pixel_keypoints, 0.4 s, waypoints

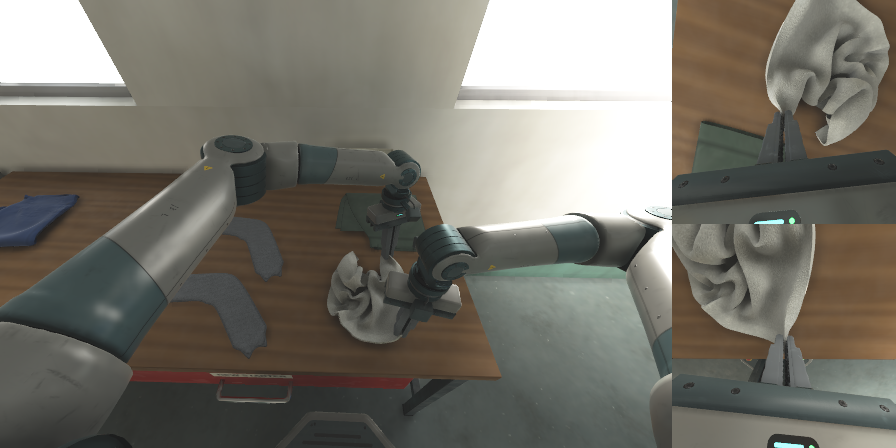R 146 238 563, -9 75 66, 97 21 -10, 4. L 147 84 712, 2 79 62, -92 25 -29, 4. Base. Head 2 46. Camera 1439, 0 -69 -72

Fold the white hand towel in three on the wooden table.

R590569420568621430577622435 L552456431543515438549513436 B500500500 E501500
